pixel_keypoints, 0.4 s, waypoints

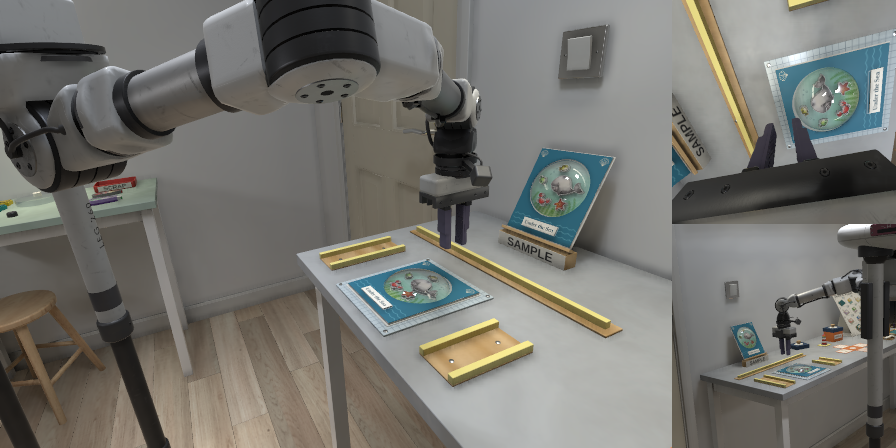R 209 27 689, 8 94 34, -91 20 -35, 24. Base. Camera 357, -8 -94 -34

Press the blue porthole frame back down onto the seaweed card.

R591382438616479458564498424 B500500500
